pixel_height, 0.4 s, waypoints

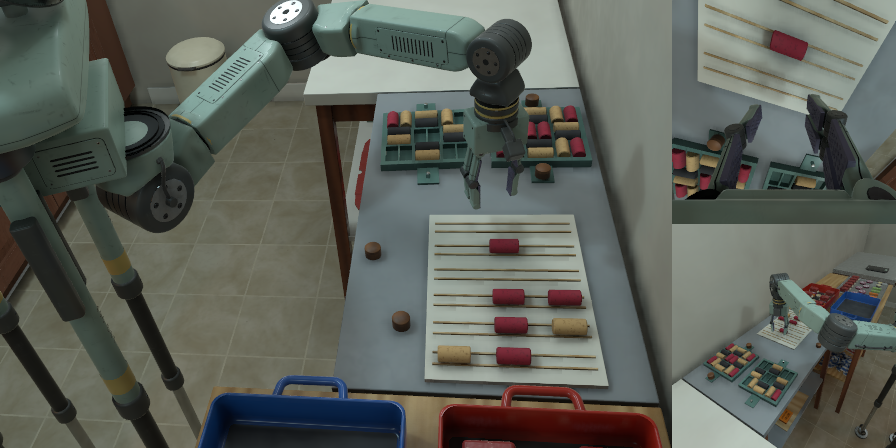R 177 714 857, 1 100 0, -98 1 -19, 54. Base. Camera 795, -7 66 74, 99 11 0

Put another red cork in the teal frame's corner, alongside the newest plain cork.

R504217075501531501500 B500500500
